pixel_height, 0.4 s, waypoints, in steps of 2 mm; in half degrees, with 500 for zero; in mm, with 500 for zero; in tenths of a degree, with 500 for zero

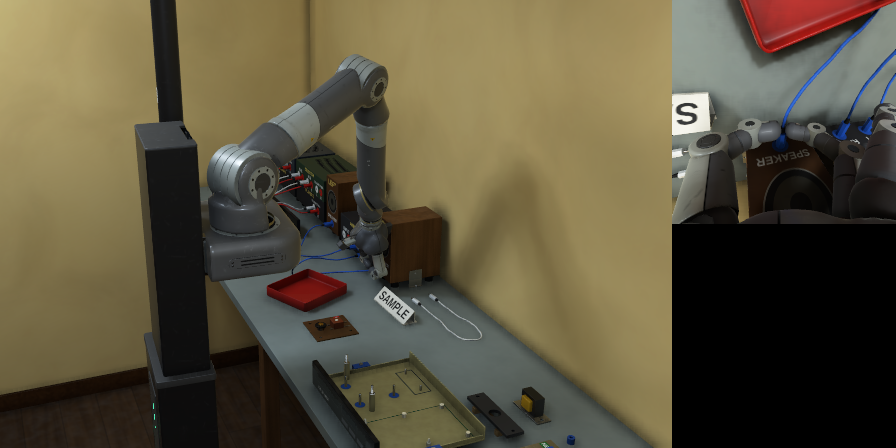R 98 1010 2256, 2 94 35, -43 -31 85, 5, tips 0 -16 158, 30 118 163, 0 12 160, -30 116 164. Base. Camera 1860, 0 36 93, 100 0 0

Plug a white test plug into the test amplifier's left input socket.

R378274445485513502510t500496500i500507494m500506500r500508493 B500500500
